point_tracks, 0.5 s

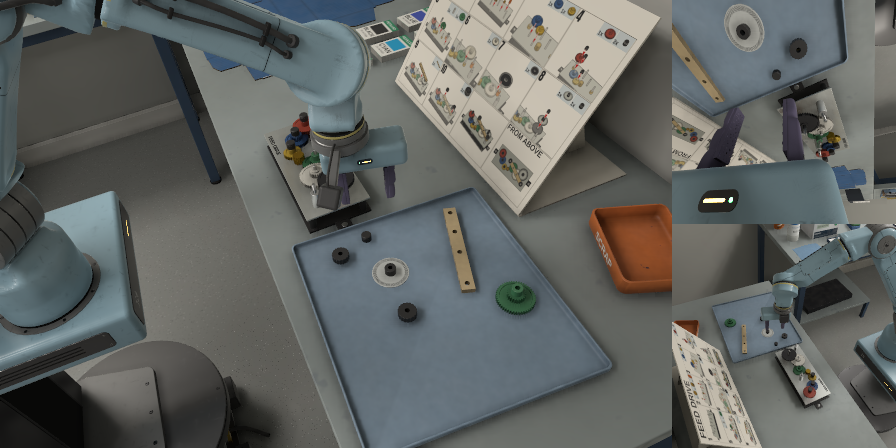R 18 -40 691, 13 67 73, -99 15 5, 48. Base. Camera 589, -12 -67 -73
0: (336.2, 119.0, 0.604)
1: (373.6, 188.7, 0.690)
2: (322.9, 196.5, 0.693)
base: (0.000, 0.000, 0.000)

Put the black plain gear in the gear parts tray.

0: (297.5, 86.8, 0.664)
1: (340.8, 152.1, 0.753)
2: (284.8, 163.8, 0.752)
